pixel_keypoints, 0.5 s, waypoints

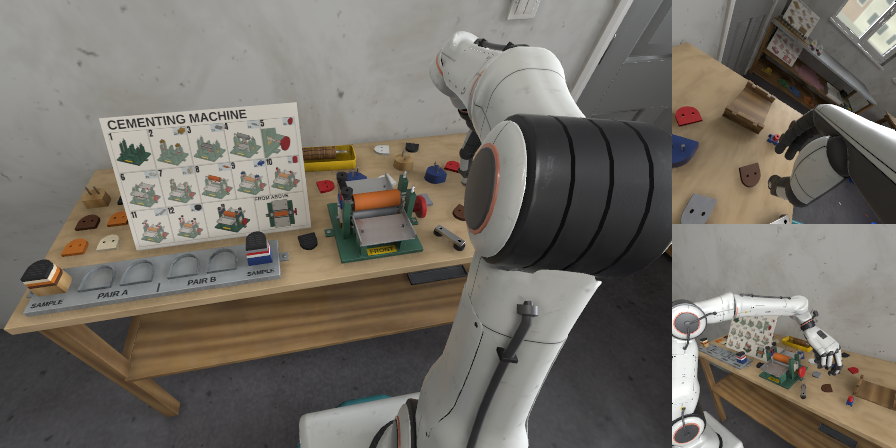R 340 -108 741, -2 70 71, 100 -2 5, 39, tips 21 37 177, 34 96 178, 9 97 177, -14 57 94, -31 56 85. Base. Head -10 46. Camera 588, 0 -70 -72

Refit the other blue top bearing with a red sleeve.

R703392565669456556691452561t500499500i500500500m500500500r500500500l501500499 B500500500 E501500
